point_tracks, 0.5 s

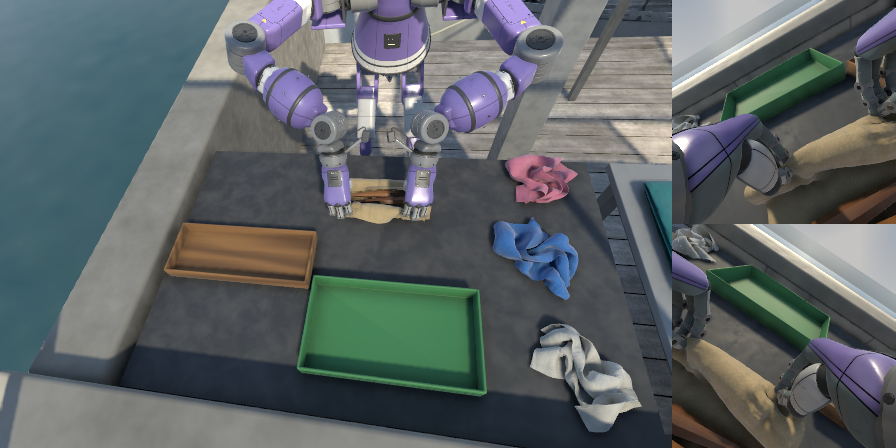R 32 -41 935, 19 46 86, -6 89 -46, 0, tips 16 49 120, 21 55 125, 4 54 124, -12 52 122. L 187 -38 924, -1 46 89, 6 -88 46, 0, tips 16 -45 121, 22 -58 125, 4 -55 123, -13 -53 122. Base. Camera 1647, -11 -52 -85
0: (338.5, 181.8, 0.831)
1: (347.1, 204.2, 0.939)
2: (346.8, 210.7, 0.930)
3: (0.016, 0.049, 0.120)
4: (0.021, 0.055, 0.125)
5: (0.004, 0.054, 0.124)
6: (-0.012, 0.052, 0.122)
10: (416.4, 182.2, 0.817)
11: (406.5, 205.0, 0.928)
12: (406.8, 211.6, 0.919)
13: (0.016, -0.045, 0.121)
14: (0.022, -0.058, 0.125)
15: (0.004, -0.055, 0.123)
16: (-0.013, -0.053, 0.122)
base: (0.000, 0.000, 0.000)

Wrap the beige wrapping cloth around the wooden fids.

0: (338.6, 189.0, 0.823)
1: (347.4, 209.2, 0.933)
2: (347.1, 215.9, 0.925)
3: (0.017, 0.058, 0.116)
4: (0.020, 0.045, 0.121)
5: (0.005, 0.050, 0.122)
10: (417.4, 189.5, 0.810)
11: (407.0, 210.0, 0.923)
12: (407.3, 216.8, 0.914)
13: (0.018, -0.057, 0.116)
14: (0.020, -0.045, 0.120)
15: (0.004, -0.053, 0.122)
